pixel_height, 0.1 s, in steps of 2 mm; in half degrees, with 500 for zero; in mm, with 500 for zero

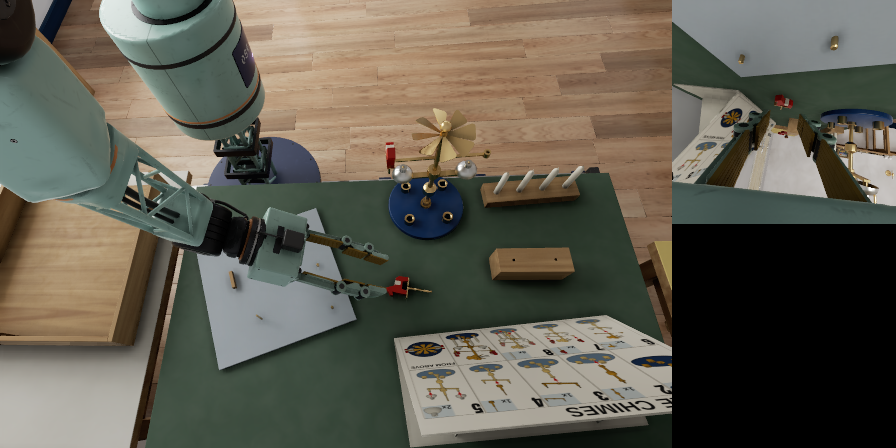R 4 736 223, 87 47 -13, 12 5 99, 56. Camera 1602, -9 91 41, 100 10 0

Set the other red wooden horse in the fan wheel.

R381278425504507502500
